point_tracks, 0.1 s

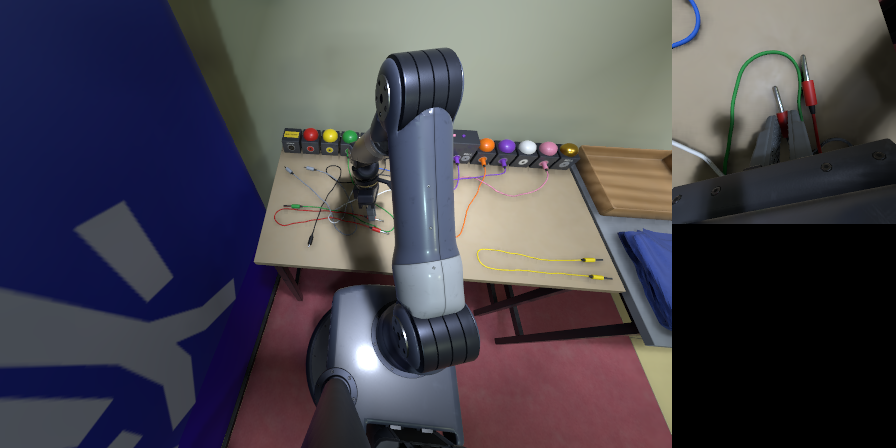R 119 -29 817, 20 73 65, -25 68 -69, 12. Base. Head 5 62. Camera 729, 0 -47 -88
0: (366.8, 183.8, 0.739)
1: (371.9, 211.2, 0.828)
2: (370.4, 217.6, 0.806)
base: (0.000, 0.000, 0.000)
head: (0.087, 1.080)

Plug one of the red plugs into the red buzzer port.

0: (366.0, 186.7, 0.728)
1: (372.0, 211.1, 0.823)
2: (370.8, 215.7, 0.812)
